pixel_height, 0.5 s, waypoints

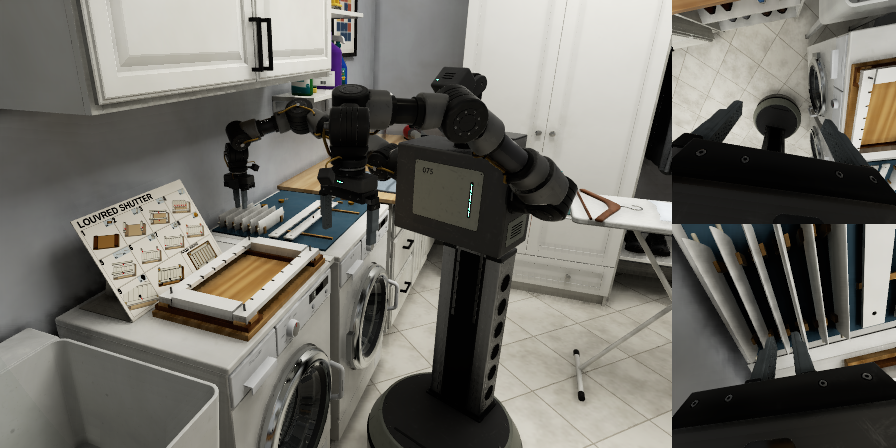R -365 590 1699, 1 100 -1, 90 -1 -43, 22. L 25 357 873, 0 100 0, -72 0 69, 110. Base. Camera 692, 0 37 93, 100 0 0

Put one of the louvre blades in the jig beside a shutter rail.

R236195104501493501500 L347229335 B500500500
